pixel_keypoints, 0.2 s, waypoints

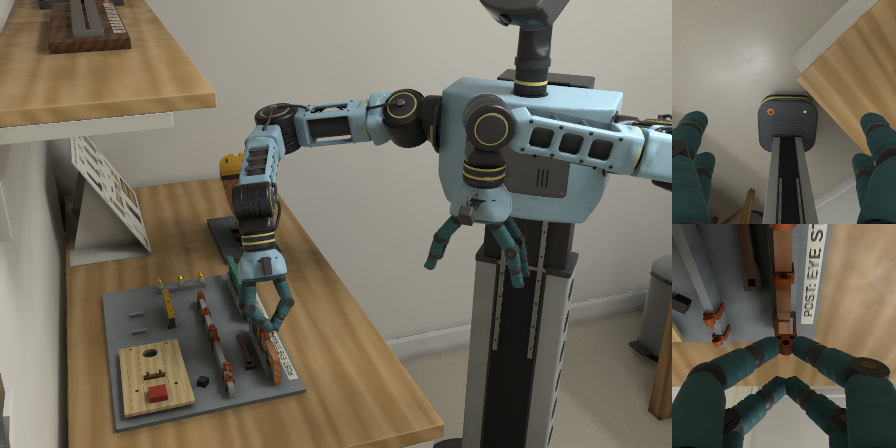R -120 178 1326, 12 99 7, 95 -13 29, 6, tips 18 -9 130, 19 13 130, -19 7 130, -19 -4 130. L 210 61 1101, 1 91 41, -90 -17 40, 112, tips 19 66 131, 19 -66 131, -19 -66 131, -19 66 131. Base. Camera 822, -1 -91 -41

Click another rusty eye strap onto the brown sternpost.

R424548500428647501439645500t500508497i500487494m500486493r500514493 L644448500597547500682572500 B500500500
